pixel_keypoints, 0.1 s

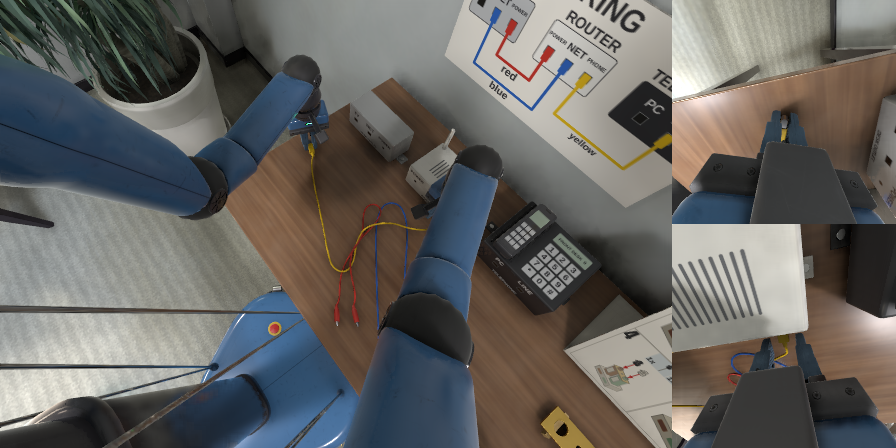R 233 -10 765, 0 37 93, 61 74 -29, 33. L -68 -211 876, 0 37 93, 97 -23 9, 12. Base. Camera 754, 0 -38 -93

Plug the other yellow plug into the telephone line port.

R625467452593482459610509467 L471326462481374466473375468
